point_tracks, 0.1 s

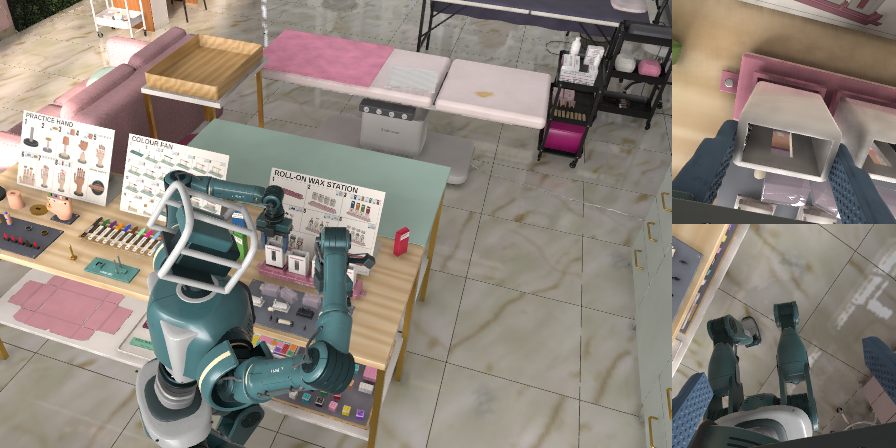R -9 198 1459, -4 77 63, 45 58 -68, 110. L -207 77 2035, -4 77 63, 95 23 -22, 63. Base. Camera 1466, 4 -77 -63
0: (332.8, 268.8, 1.383)
1: (319.6, 287.2, 1.503)
2: (343.3, 323.1, 1.414)
10: (273.2, 218.0, 1.959)
11: (285.4, 248.5, 2.026)
12: (262.7, 242.6, 2.044)
base: (0.000, 0.000, 0.000)

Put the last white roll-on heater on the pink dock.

10: (273.3, 220.1, 1.964)
11: (284.2, 250.0, 2.033)
12: (264.0, 244.7, 2.049)
